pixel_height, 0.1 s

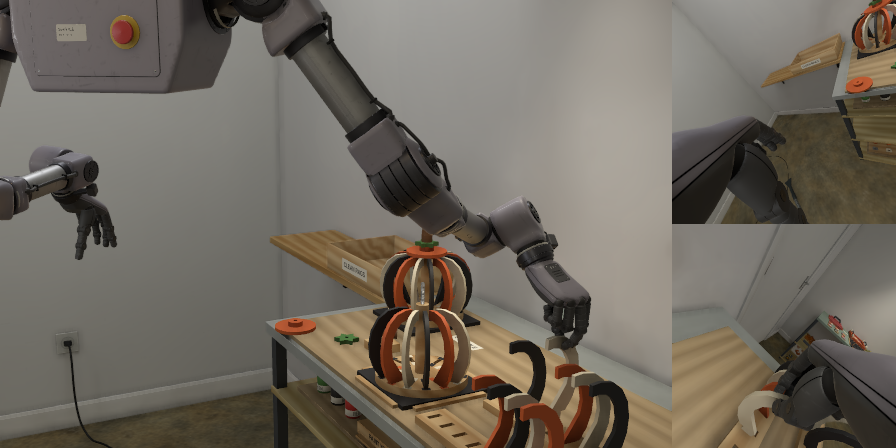R 395 507 1376, 1 100 -2, 60 -2 -80, 2, tips 15 37 124, 21 55 125, 5 53 126, -11 40 63, -27 38 57. L -526 438 1773, 0 100 0, -29 0 -96, 96, tips 15 12 123, 26 -105 124, 5 -106 125, -16 -106 122, -40 -102 103. Base. Camera 697, 0 21 98, 100 0 0

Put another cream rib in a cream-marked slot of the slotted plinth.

R570328200500473499498t505534482i498481491m500482489r500500497l500500498 L094247259 B500500500
